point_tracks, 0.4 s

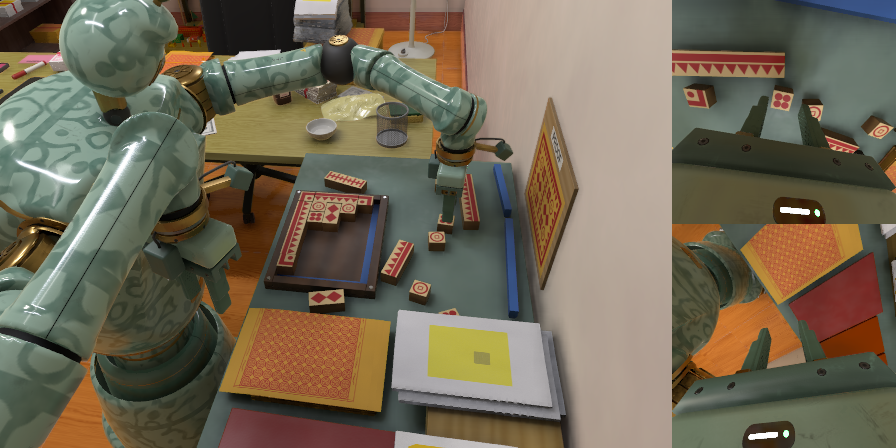R -161 88 614, 6 74 67, 87 29 -40, 39. L 224 -32 978, 8 74 67, -30 66 -69, 43. Base. Camera 1511, -6 -73 -68
0: (179.2, 222.0, 0.534)
1: (187.5, 285.6, 0.626)
2: (223.9, 302.3, 0.602)
10: (453.8, 156.4, 0.897)
11: (446.3, 217.0, 0.957)
12: (450.7, 196.7, 1.000)
base: (0.000, 0.000, 0.000)

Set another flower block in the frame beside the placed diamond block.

0: (179.2, 221.9, 0.534)
1: (187.5, 285.6, 0.626)
2: (223.9, 302.2, 0.602)
10: (451.8, 166.1, 0.916)
11: (444.3, 225.0, 0.975)
12: (448.4, 204.8, 1.018)
